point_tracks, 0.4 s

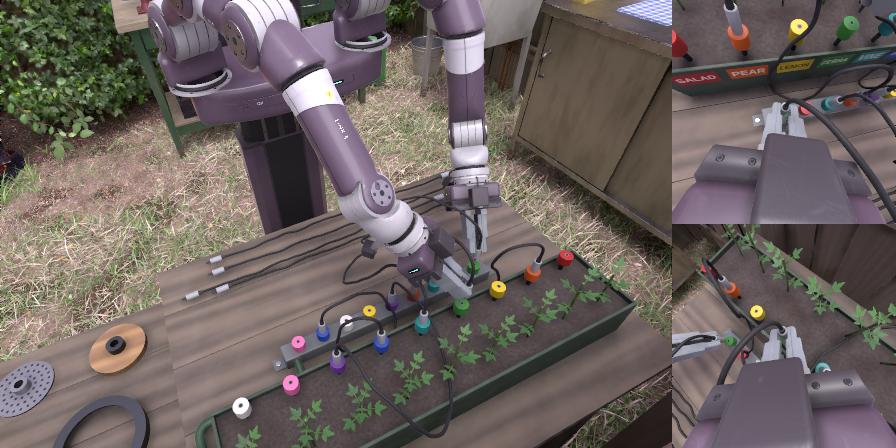R 200 100 652, 70 61 35, -26 69 -68, 11. L 277 44 799, 9 100 4, -100 9 -1, 11. Base. Camera 706, -6 -71 -70
0: (411.7, 240.7, 0.610)
1: (459.5, 277.7, 0.663)
2: (458.6, 293.0, 0.642)
10: (470.1, 184.6, 0.795)
11: (467.0, 245.8, 0.799)
12: (482.5, 244.4, 0.800)
base: (0.000, 0.000, 0.000)

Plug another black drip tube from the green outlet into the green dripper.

0: (406.3, 247.2, 0.623)
1: (456.8, 284.7, 0.668)
2: (456.0, 294.5, 0.654)
10: (469.5, 188.4, 0.802)
11: (469.1, 248.9, 0.806)
12: (479.1, 248.0, 0.806)
